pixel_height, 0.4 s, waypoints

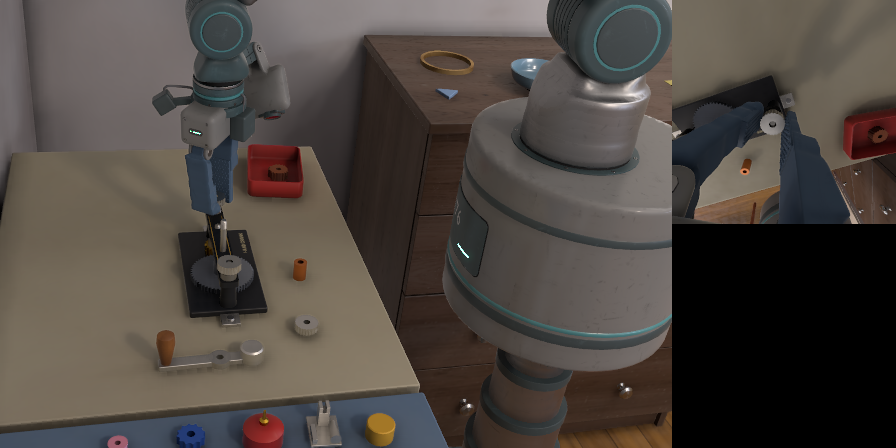R -103 583 999, 2 100 6, 36 -6 93, 27. Base. Camera 652, 5 52 85, 100 -10 0

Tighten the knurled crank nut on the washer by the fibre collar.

R223195071500581499492 B500500500
